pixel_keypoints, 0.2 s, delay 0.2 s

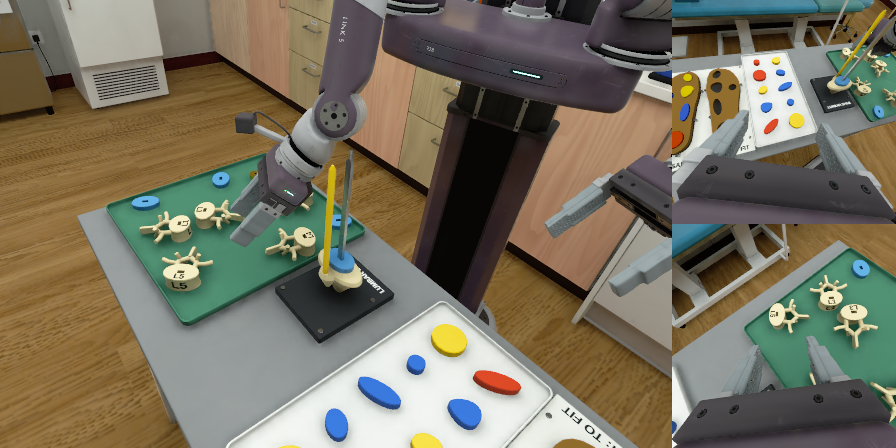R -144 -4 649, -67 64 37, -18 -63 76, 61. L 292 32 491, -76 62 20, -28 -58 76, 94. Base. Camera 532, 6 -77 -63

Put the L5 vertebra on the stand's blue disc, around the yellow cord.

R384451458331549476348496481 L842442501715497500787590500 B500500500
